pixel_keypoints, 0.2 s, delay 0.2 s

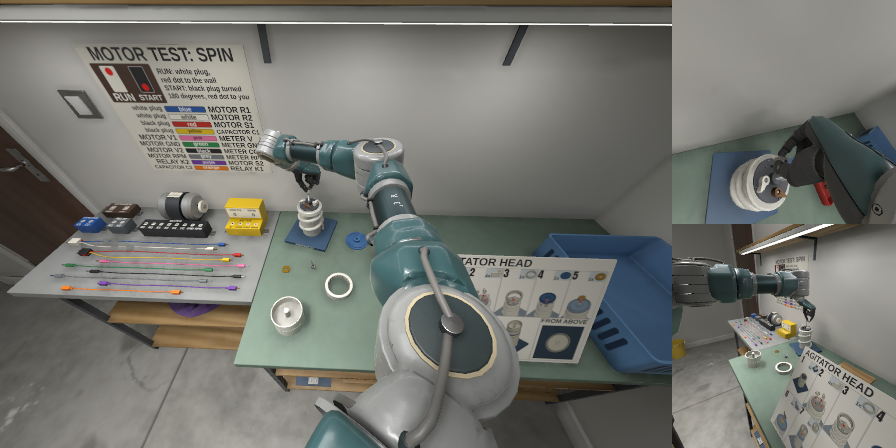R -101 -130 806, 1 70 71, 77 -46 44, 0, tips 15 38 124, 16 57 125, 7 44 65, -10 42 59, -21 41 53. Base. Head -55 45. Camera 692, 0 -70 -71

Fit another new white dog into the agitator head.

R468403508470449508474446508t500504499i501495498m500500500r500500501l500500500 B500500500
